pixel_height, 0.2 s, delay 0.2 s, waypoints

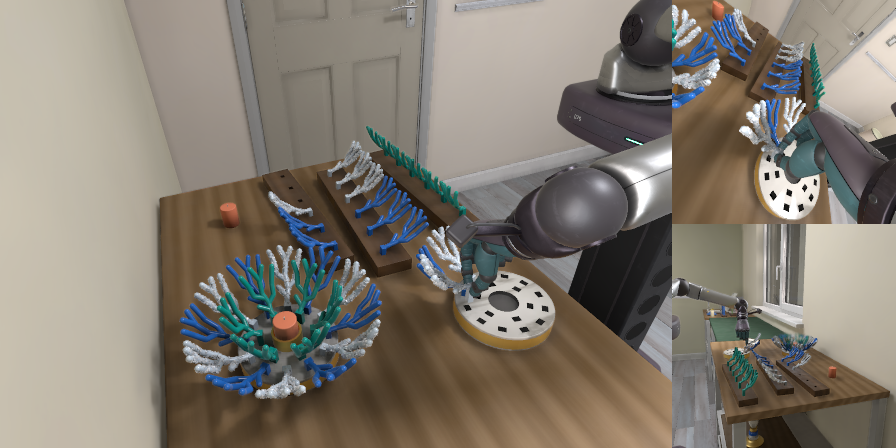R 173 434 460, -7 100 2, -16 -3 99, 0, tips 15 38 124, 16 59 125, 6 45 62, -10 42 56, -22 42 51. Base. Camera 508, -3 57 82, 100 6 0

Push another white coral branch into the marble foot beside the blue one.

R472286069500500500500t501513496i502486495m500500501r500499501l501500500 B499500500
